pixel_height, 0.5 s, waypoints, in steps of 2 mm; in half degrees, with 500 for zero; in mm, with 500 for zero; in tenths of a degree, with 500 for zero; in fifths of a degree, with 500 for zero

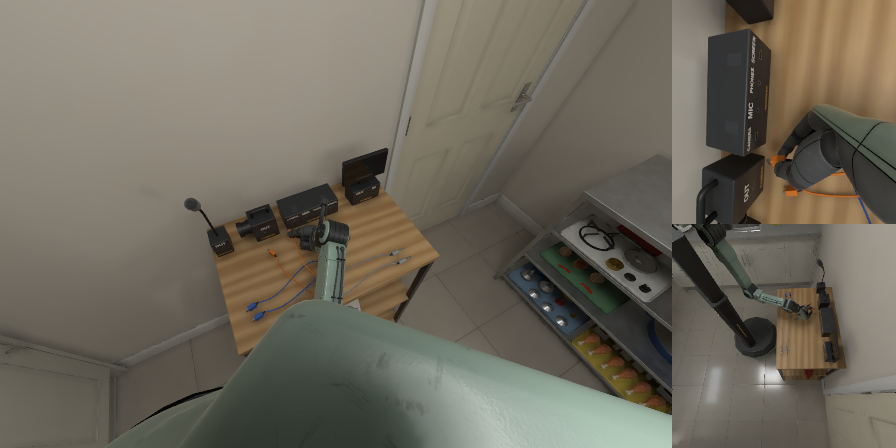R -152 770 534, -89 35 31, 43 86 28, 0, tips 18 45 147, 22 70 149, 8 54 76, -13 50 68. Base. Head -71 53. Camera 1694, 0 80 60, 100 0 0

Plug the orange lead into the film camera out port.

R299229460454517550500t505526490i505474489m500500500r499502499 B500500500
